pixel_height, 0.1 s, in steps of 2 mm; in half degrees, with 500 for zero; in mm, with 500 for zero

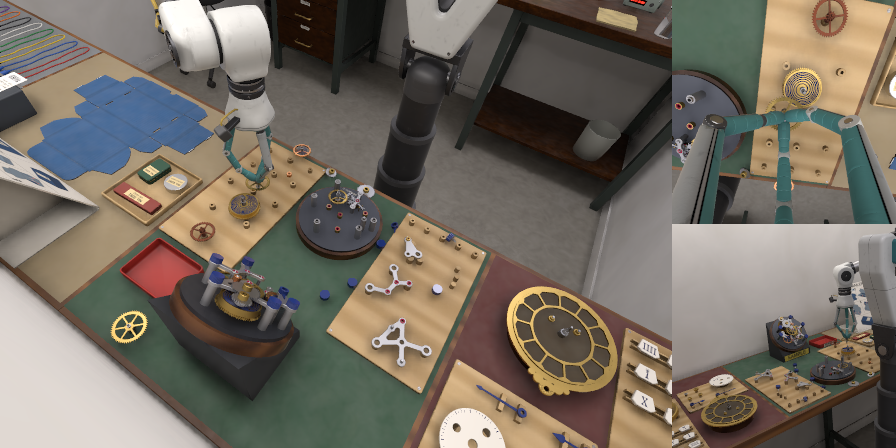R -120 570 553, 0 100 0, -60 0 80, 0, tips 0 -5 198, 6 4 198, -6 3 199. Camera 1547, 6 79 61, 100 -8 0

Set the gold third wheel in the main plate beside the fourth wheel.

R292176491501494499500t500505498i492497497m509495496
